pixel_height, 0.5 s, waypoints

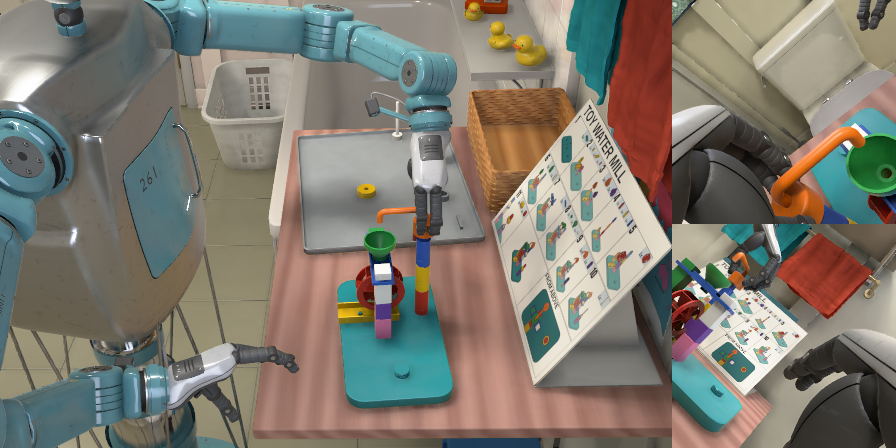R -138 832 755, 64 74 19, 71 -67 21, 96, tips 15 -12 123, 21 106 124, 4 106 125. L 108 720 990, -1 100 0, -7 0 100, 26, tips 15 -26 124, 21 -67 125, 4 -68 125. Base. Camera 930, -2 59 81, 100 4 0

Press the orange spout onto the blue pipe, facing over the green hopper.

R259387099t500500500i500500500m500500500 L422221205500500500485t503475491i499516495m501509497 B499500500
